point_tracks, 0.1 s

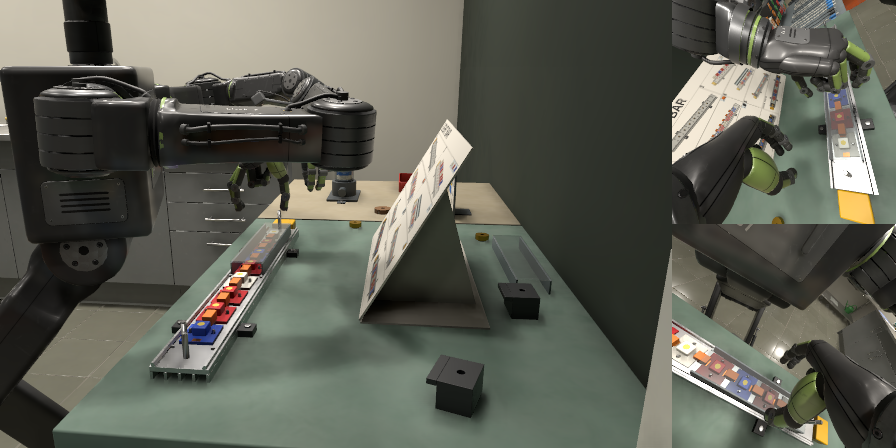R -143 -39 1044, 1 96 27, -99 -2 11, 71, tips 15 4 124, 24 90 126, 7 90 125, -10 40 65, -21 39 59. L -53 -89 1163, 0 96 29, -39 -27 88, 26, tips 15 -27 124, 24 -67 126, 6 -68 125, -10 -40 66, -22 -39 60. Base. Camera 368, 0 -96 -28
0: (257.5, 140.2, 1.011)
1: (283.9, 203.2, 1.039)
2: (237.7, 202.4, 1.049)
3: (0.015, 0.004, 0.124)
4: (0.024, 0.090, 0.126)
5: (0.007, 0.090, 0.125)
6: (-0.010, 0.040, 0.065)
7: (-0.021, 0.039, 0.059)
10: (309.7, 124.7, 1.128)
11: (306.6, 179.1, 1.183)
12: (314.1, 183.5, 1.143)
13: (0.015, -0.027, 0.124)
14: (0.024, -0.067, 0.126)
15: (0.006, -0.068, 0.125)
16: (-0.010, -0.040, 0.066)
17: (-0.022, -0.039, 0.060)
base: (0.000, 0.000, 0.000)

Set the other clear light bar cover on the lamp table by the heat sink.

0: (257.7, 137.2, 1.009)
1: (284.0, 200.5, 1.037)
2: (237.9, 199.7, 1.047)
4: (0.024, 0.090, 0.125)
5: (0.007, 0.091, 0.125)
6: (-0.010, 0.040, 0.066)
10: (309.8, 124.7, 1.128)
11: (306.7, 179.1, 1.183)
12: (314.2, 183.5, 1.143)
13: (0.015, -0.026, 0.124)
14: (0.025, -0.068, 0.126)
15: (0.006, -0.068, 0.126)
17: (-0.021, -0.039, 0.060)
